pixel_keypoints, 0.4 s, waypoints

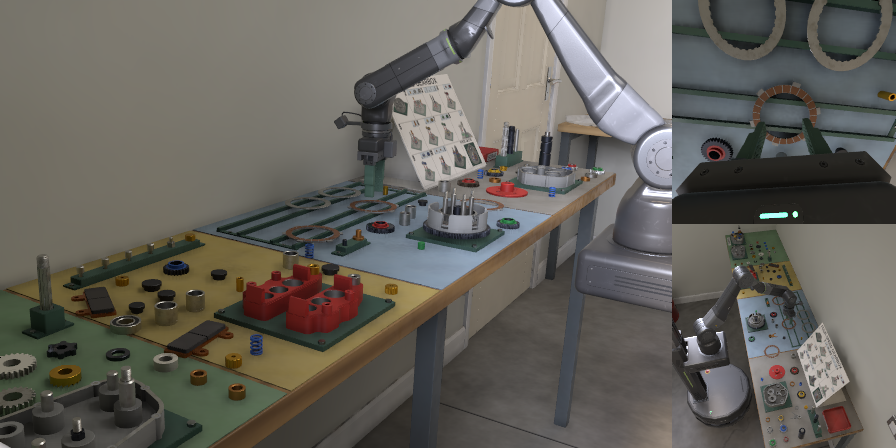R 86 -80 1676, -3 96 28, 37 -25 90, 52. Base. Camera 1283, 3 -96 -27

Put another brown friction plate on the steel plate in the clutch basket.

R539368501 B500500500
